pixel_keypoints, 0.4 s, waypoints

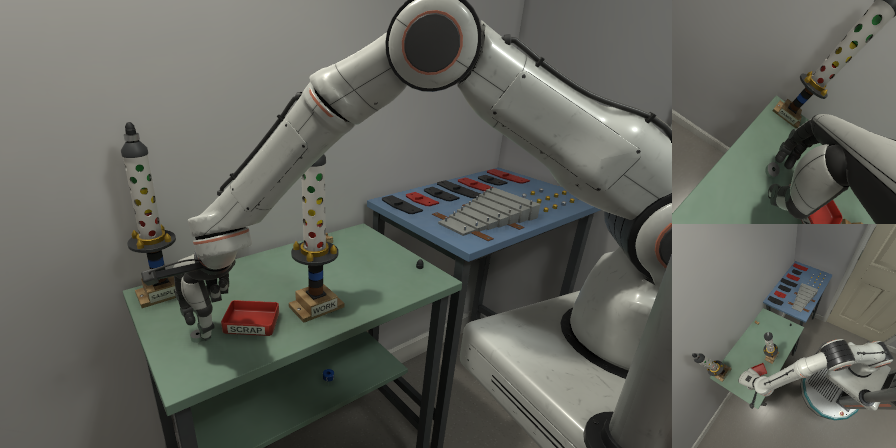R -275 200 891, -1 90 43, -55 -37 75, 38, tips 21 37 176, 33 96 178, 9 96 178, -14 57 94, -30 55 85. Base. Camera 1330, 0 -91 -42

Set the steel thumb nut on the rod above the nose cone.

R354582523366668519357643523t500501500i500499500m500499500r500500500l501500500 B500500500
